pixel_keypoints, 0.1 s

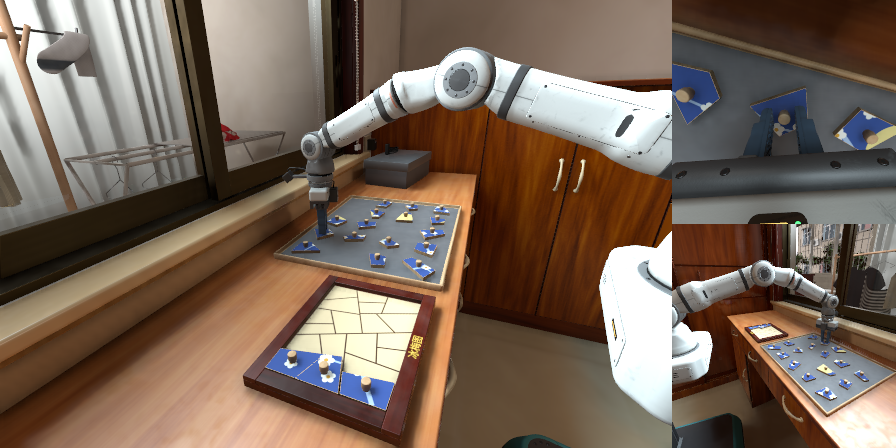R -36 10 890, 4 93 37, 7 -37 93, 22. Camera 369, -3 -93 -37

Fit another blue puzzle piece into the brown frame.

R484441500485506511486501489
